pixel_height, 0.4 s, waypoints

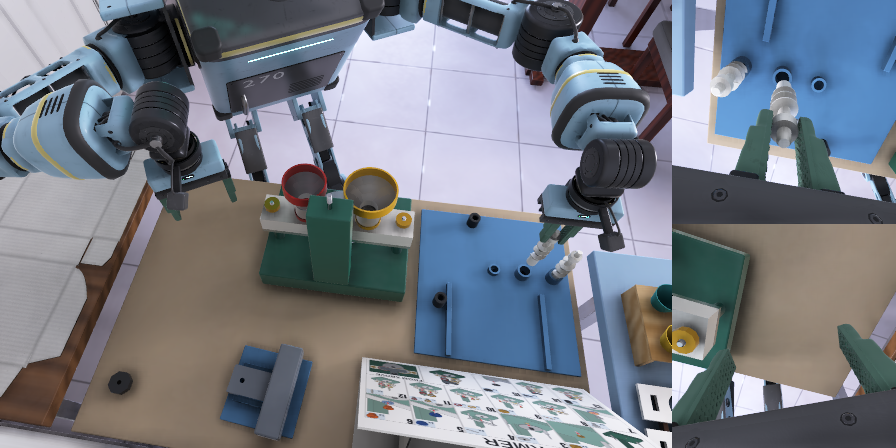R -236 631 414, 1 100 0, -93 1 -38, 88. L 390 692 380, 0 100 0, -99 0 14, 21. Base. Camera 871, -1 86 51, 100 1 0

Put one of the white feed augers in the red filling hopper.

R203202241 L552207266500500500480 B500500500
